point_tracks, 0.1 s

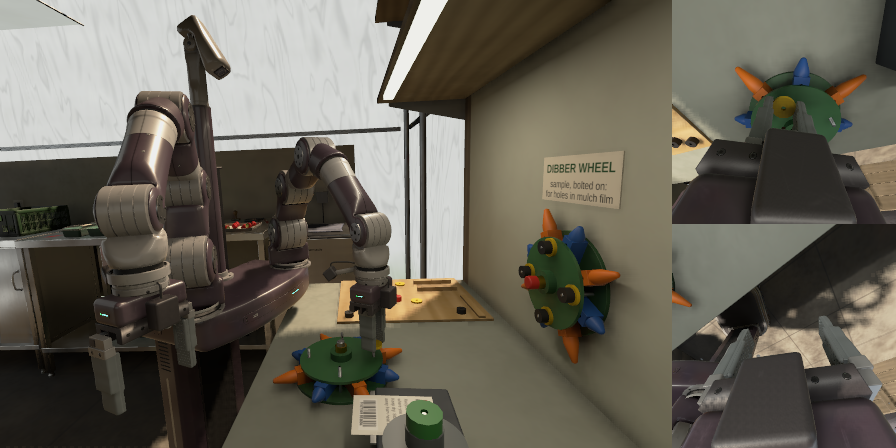R -244 205 442, 5 99 14, -43 15 -89, 94. L 75 233 664, 4 99 15, -54 15 -83, 31. Base. Camera 403, -4 -99 -15
0: (141.5, 289.9, 0.425)
1: (188.1, 354.6, 0.493)
2: (109.0, 403.0, 0.391)
10: (370.8, 281.2, 0.646)
11: (366.6, 344.3, 0.643)
12: (377.8, 333.3, 0.685)
base: (0.000, 0.000, 0.000)

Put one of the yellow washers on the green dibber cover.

0: (141.8, 289.7, 0.426)
1: (188.3, 354.4, 0.493)
2: (109.3, 402.7, 0.391)
10: (370.5, 283.8, 0.647)
11: (369.9, 343.3, 0.657)
12: (374.3, 338.9, 0.673)
